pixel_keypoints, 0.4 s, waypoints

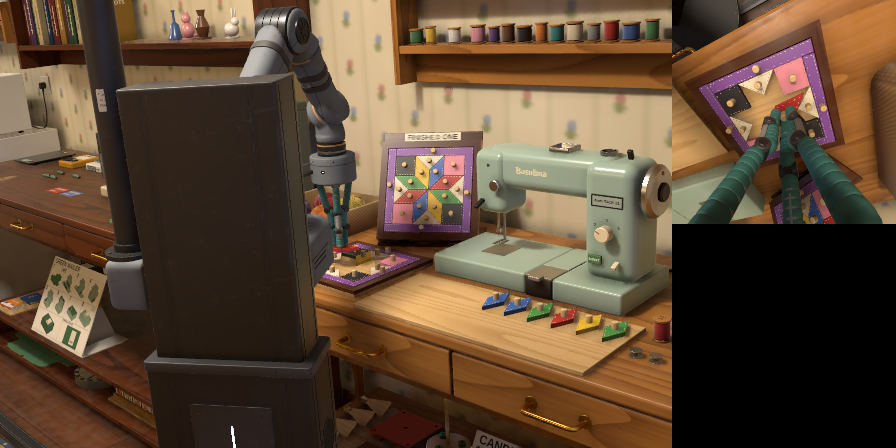R 8 36 1837, 8 96 27, -89 -5 45, 10. Base. Camera 1376, -8 -96 -28

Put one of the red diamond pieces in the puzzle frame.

R494453508503529509494528507 B500500500
